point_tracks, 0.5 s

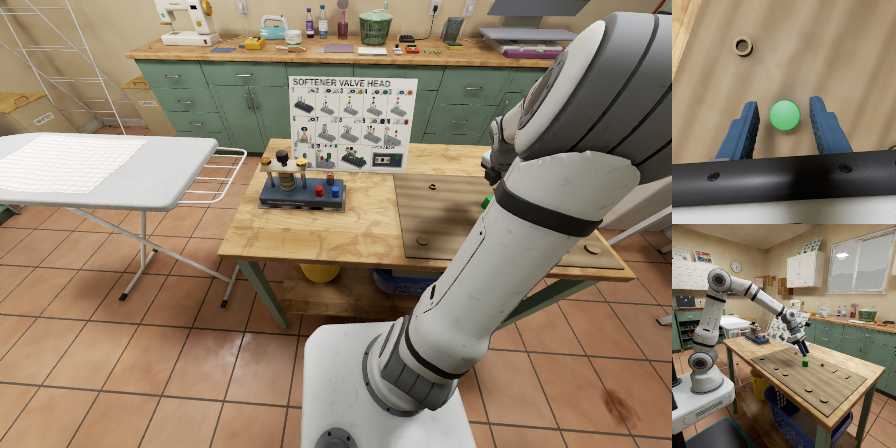R 481 -107 652, 47 41 78, 36 72 -60, 44. Base. Camera 527, 0 -63 -77
0: (505.1, 160.4, 0.559)
1: (491.5, 179.7, 0.672)
2: (509.1, 193.4, 0.633)
base: (0.000, 0.000, 0.000)

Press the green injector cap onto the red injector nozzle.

0: (494.6, 175.1, 0.595)
1: (483.4, 191.1, 0.708)
2: (499.5, 204.7, 0.670)
